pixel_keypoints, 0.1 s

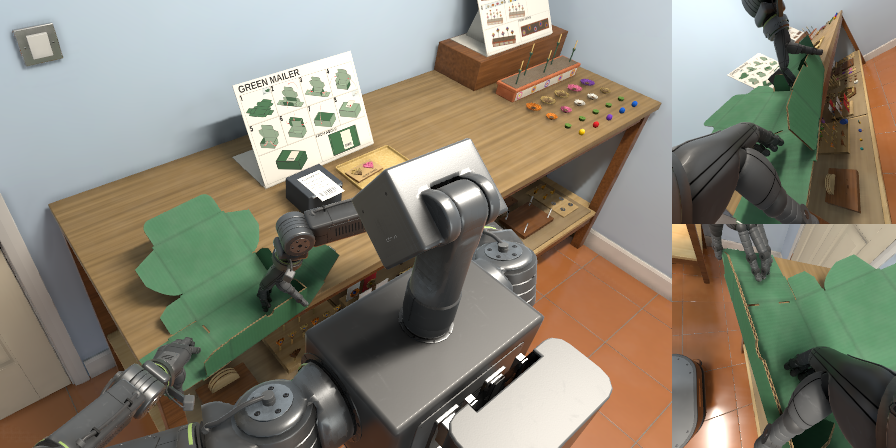R -115 181 1183, 34 80 50, -91 14 39, 81, tips 10 -8 104, 18 89 104, 3 88 105, -11 90 102, -24 88 86. L -302 301 1072, -1 57 82, -17 81 -56, 81, tips 15 12 103, 18 -89 104, 4 -90 105, -11 -90 102, -24 -88 86. Base. Camera 1770, 5 -74 -67

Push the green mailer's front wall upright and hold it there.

R427563508467621505432627504t500504501i500500500m501511499r500501500l500501500 L332676498337748494356679497t498499501i500500500m500501500r500500500 B500500500
